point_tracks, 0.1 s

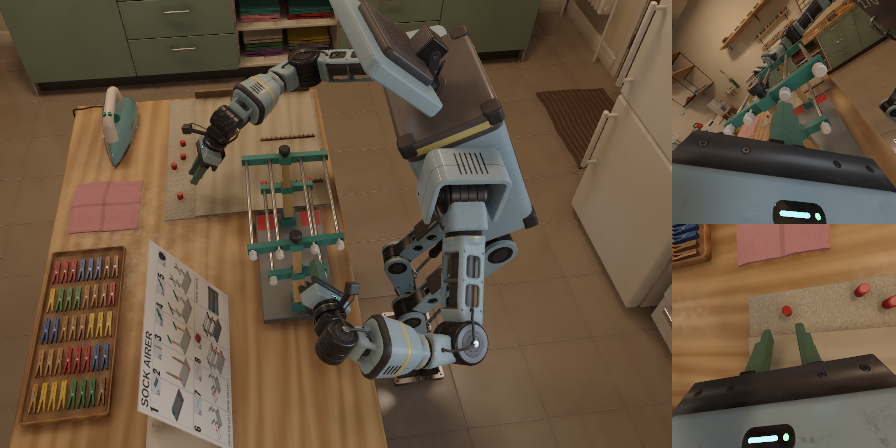R -417 -141 1834, -54 69 48, -26 -69 68, 32. L -45 93 1396, -22 -70 68, 63 44 65, 0. Base. Camera 1384, 2 -65 -76
0: (211.5, 144.5, 1.776)
1: (194.1, 180.6, 1.816)
2: (192.1, 169.4, 1.851)
10: (326.2, 306.9, 1.314)
11: (317.8, 266.3, 1.402)
12: (312.0, 262.8, 1.389)
base: (0.000, 0.000, 0.000)

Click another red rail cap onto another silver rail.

0: (209.4, 146.4, 1.777)
1: (191.5, 181.5, 1.821)
2: (189.4, 169.5, 1.854)
10: (326.3, 306.7, 1.314)
11: (317.9, 266.2, 1.402)
12: (312.1, 262.7, 1.389)
